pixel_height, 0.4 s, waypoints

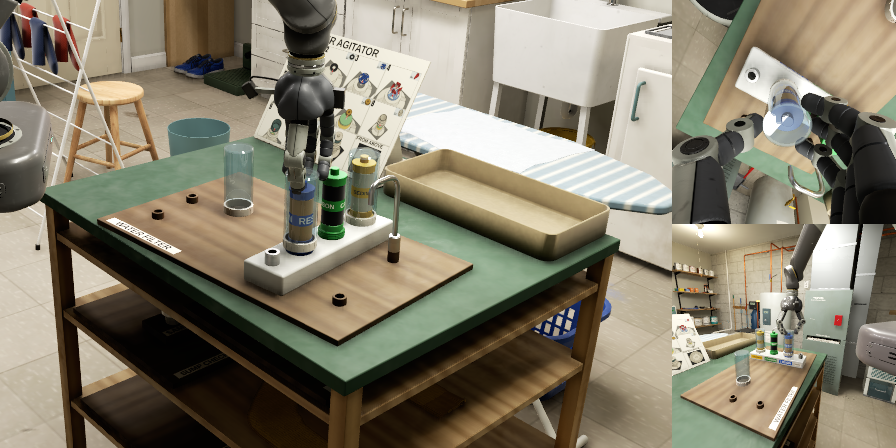R -29 554 1426, 0 100 3, 18 -3 98, 52, tips 0 -35 175, 30 27 176, 0 41 179, -30 26 176. Base. Camera 754, 2 41 91, 100 -5 0

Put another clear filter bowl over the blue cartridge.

R300172197501601500486t500516496i500496499m500479496r500498500 B500500500
